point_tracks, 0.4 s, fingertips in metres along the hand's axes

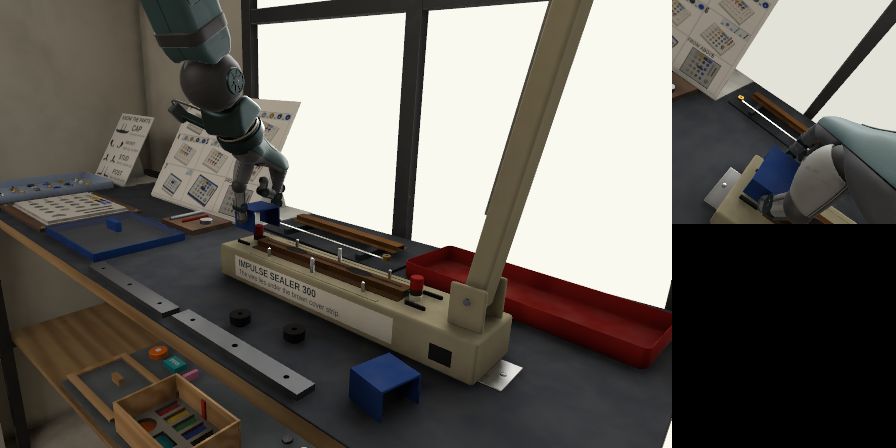R -125 -20 768, -18 90 40, 66 -19 72, 29, tips 15 18 124, 14 79 125, 6 45 63. Base. Camera 310, 3 -96 -28
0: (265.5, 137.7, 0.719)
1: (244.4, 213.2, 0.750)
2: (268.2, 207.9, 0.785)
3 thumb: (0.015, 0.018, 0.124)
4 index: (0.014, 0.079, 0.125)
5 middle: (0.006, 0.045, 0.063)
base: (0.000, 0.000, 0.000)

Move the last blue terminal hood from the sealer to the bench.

0: (261.3, 127.7, 0.716)
1: (244.3, 203.2, 0.753)
2: (260.7, 199.8, 0.777)
3 thumb: (0.017, 0.052, 0.113)
4 index: (0.019, 0.044, 0.115)
